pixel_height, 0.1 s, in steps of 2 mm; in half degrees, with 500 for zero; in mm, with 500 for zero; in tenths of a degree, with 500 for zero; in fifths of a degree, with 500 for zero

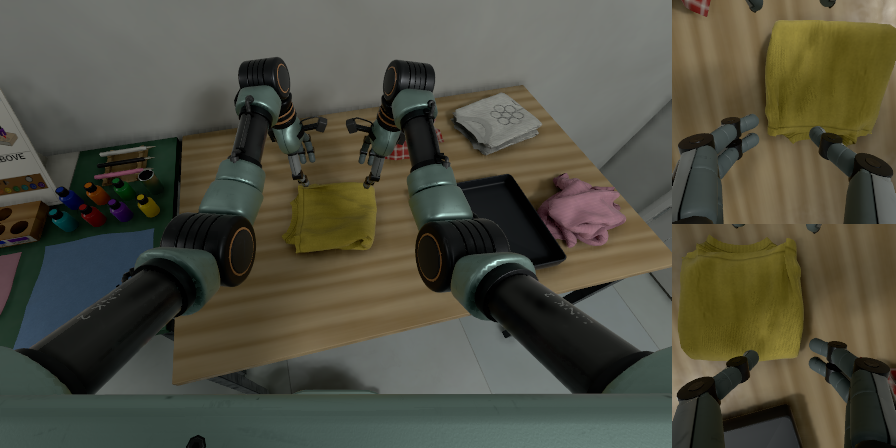R 74 568 510, -22 97 1, 3 0 100, 55, tips 0 -37 146, 12 36 147, -12 36 147. L -71 566 513, 23 97 0, -2 0 -100, 55, tips 0 37 145, 12 -36 147, -12 -36 147. Base. Head 0 57. Camera 1476, 0 84 54, 100 0 0

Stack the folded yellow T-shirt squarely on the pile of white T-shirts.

R366176443500500500501t500500500i500500500m500500500 L306174444500500500501t500500500i500500500m500500500
